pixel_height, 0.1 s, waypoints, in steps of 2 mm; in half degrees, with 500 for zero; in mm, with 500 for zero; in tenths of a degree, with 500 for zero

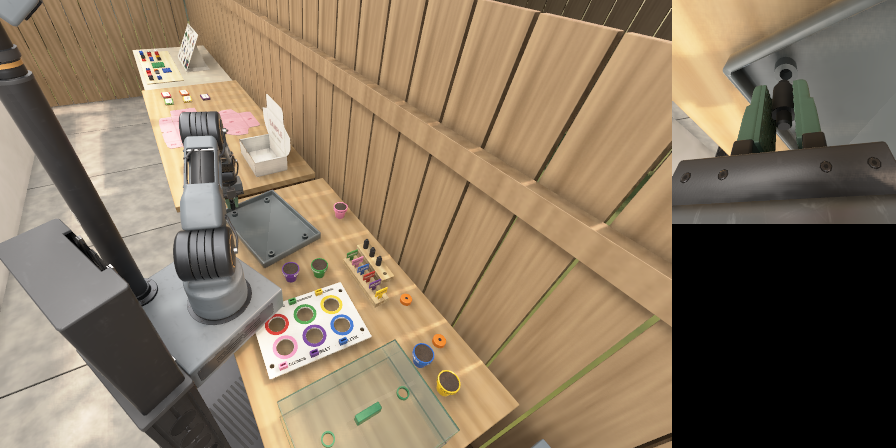R -360 819 994, 0 100 0, 90 0 44, 19. Base. Camera 1691, 4 67 74, 100 -6 0

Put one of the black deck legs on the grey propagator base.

R232203433499502500495 B500500500
